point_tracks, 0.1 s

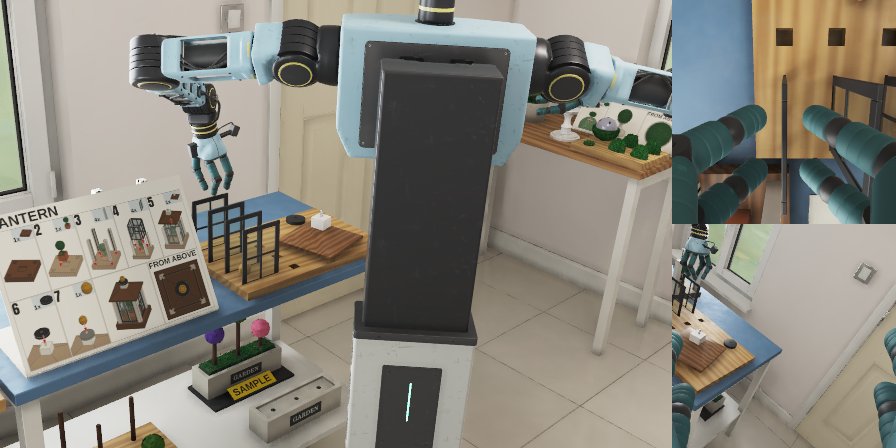R 486 -317 1846, -94 -6 33, 27 -73 63, 112, tips 19 -66 131, 19 66 131, -19 66 131, -19 -66 131. L -288 -94 1894, 9 85 52, 67 34 -66, 20, tips 19 18 131, 19 -18 131, -19 -18 131, -19 18 131. Base. Camera 879, 5 -91 -41
0: (598.4, 86.8, 1.806)
1: (541.1, 104.5, 1.805)
2: (547.1, 69.1, 1.887)
3: (0.019, -0.066, 0.131)
4: (0.019, 0.066, 0.131)
5: (-0.019, 0.066, 0.131)
6: (-0.019, -0.066, 0.131)
10: (205.4, 138.0, 1.832)
11: (219.0, 186.0, 1.881)
12: (209.5, 180.9, 1.908)
13: (0.019, 0.018, 0.131)
14: (0.019, -0.018, 0.131)
15: (-0.019, -0.018, 0.131)
16: (-0.019, 0.018, 0.131)
base: (0.000, 0.000, 0.000)

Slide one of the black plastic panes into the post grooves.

0: (598.5, 86.9, 1.806)
1: (541.1, 104.5, 1.804)
2: (547.2, 69.1, 1.887)
10: (205.5, 138.9, 1.832)
11: (219.3, 186.8, 1.881)
12: (209.7, 181.7, 1.908)
